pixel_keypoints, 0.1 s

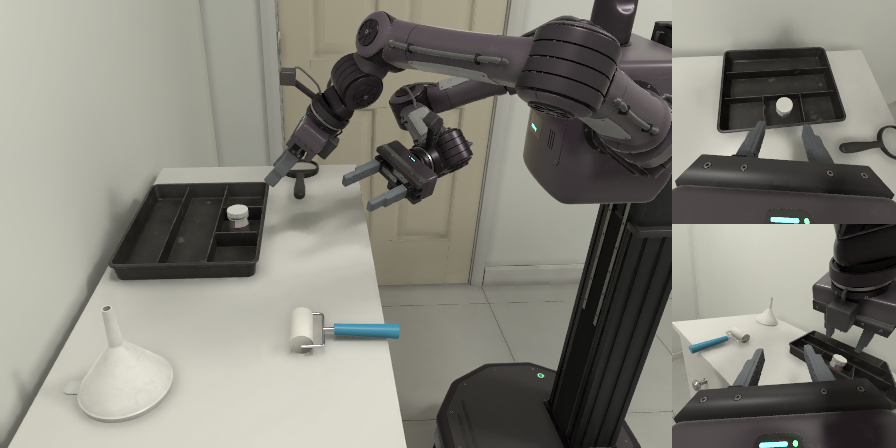R 43 -54 927, -80 39 -46, -59 -64 48, 56. L -100 -91 960, -64 62 46, 14 -49 86, 52. Camera 530, 0 -87 -50

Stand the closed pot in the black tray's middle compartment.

R577413500539471500511429500 L486344498448406498438432498
